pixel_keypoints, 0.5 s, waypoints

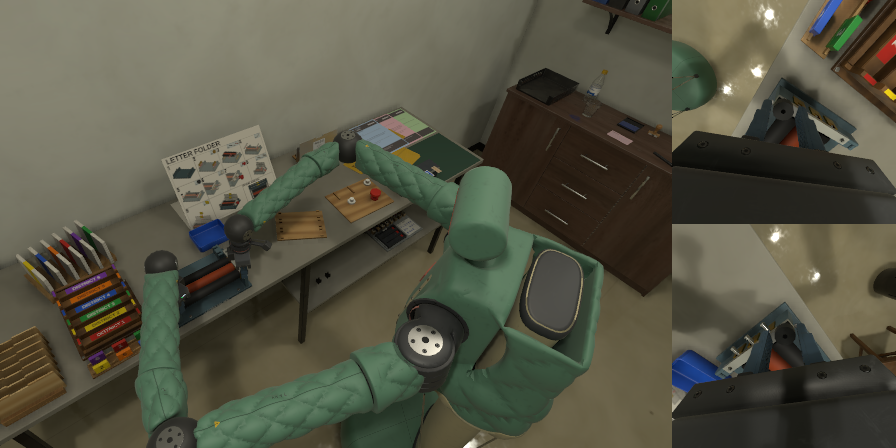R -316 158 1414, -9 69 72, 25 71 -66, 35. L -502 259 1293, -9 69 72, -87 -41 28, 35. Base. Camera 2052, 9 -68 -72

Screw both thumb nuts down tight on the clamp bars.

R405533500408564492407571508 L332588500338620496343624504 B500500500
